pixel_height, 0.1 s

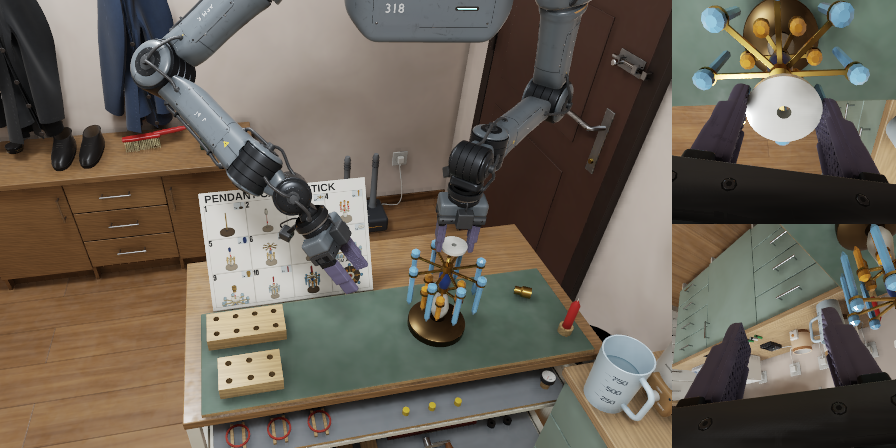R 47 717 736, 58 79 -19, 31 0 95, 60. L 267 739 855, 0 100 0, 100 0 -2, 56. Base. Camera 1016, 1 63 78, 100 -2 0

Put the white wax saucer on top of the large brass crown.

R354274299 L451247266500499501491 B500500500
